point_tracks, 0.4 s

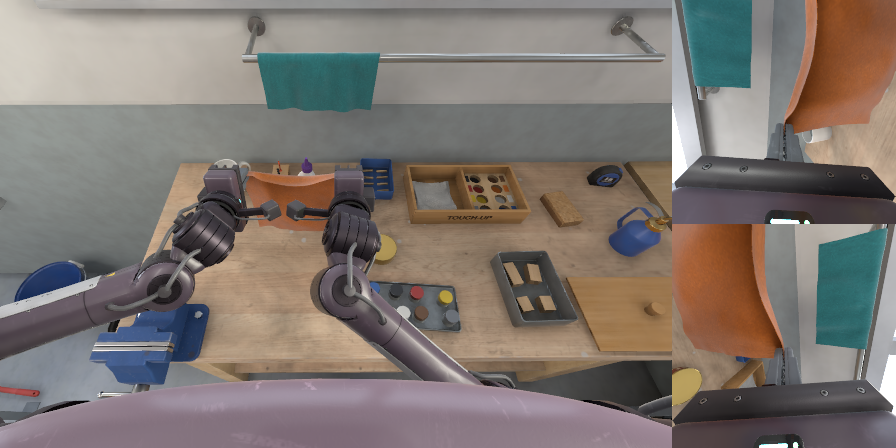R 21 -97 608, 0 -57 82, 0 -82 -57, 2. L -188 -98 608, 1 -57 82, 0 82 57, 2. Base. Head 0 56. Camera 739, 0 -56 -83
0: (347.5, 206.0, 0.509)
1: (345.6, 179.8, 0.614)
2: (345.8, 169.9, 0.602)
10: (222.6, 205.5, 0.509)
11: (242.2, 179.3, 0.614)
12: (240.3, 169.4, 0.602)
base: (0.000, 0.000, 0.000)
head: (-0.001, 0.978)

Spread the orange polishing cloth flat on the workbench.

0: (347.1, 187.7, 0.519)
1: (345.0, 177.5, 0.635)
2: (345.1, 167.7, 0.627)
10: (225.4, 187.4, 0.519)
11: (245.5, 176.9, 0.634)
12: (244.5, 167.2, 0.627)
